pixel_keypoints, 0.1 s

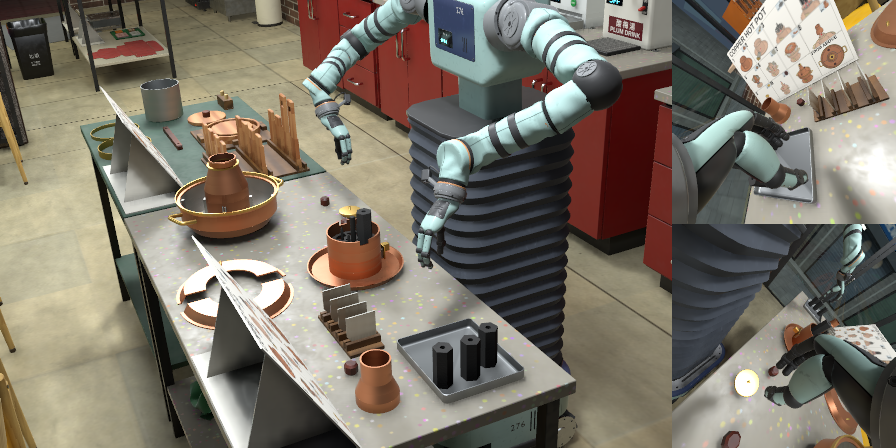R 18 -175 2161, 7 90 43, 38 37 -85, 27, tips 13 20 104, 18 59 106, 4 59 105. L 193 64 1624, 8 90 44, 56 -40 72, 46, tips 13 -10 104, 18 -68 105, 3 -69 105. Base. Camera 1687, -7 -90 -44

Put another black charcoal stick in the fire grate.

R502335500501395502510405498t500500500i500500500m500500500 L609482477615553481604579474t500500500i500500500m500500500 B500500500
